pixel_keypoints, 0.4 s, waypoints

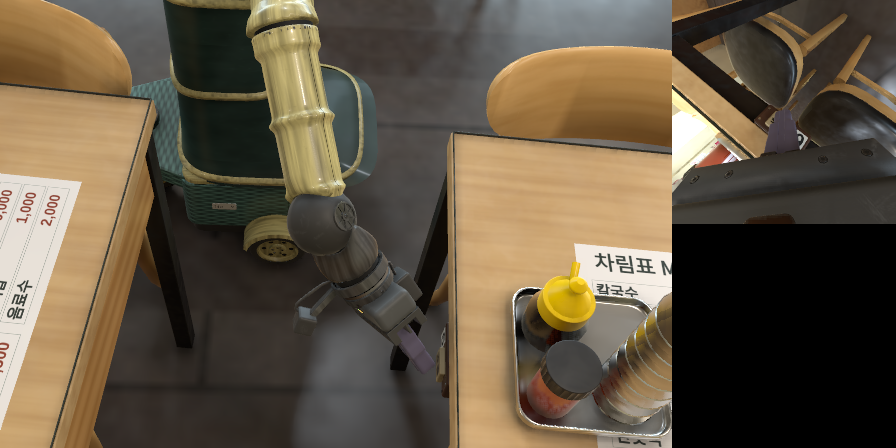R 104 165 928, 54 75 38, -36 -20 91, 0. Camera 1550, 6 -55 -83

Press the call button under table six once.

R488553483546667483539659484
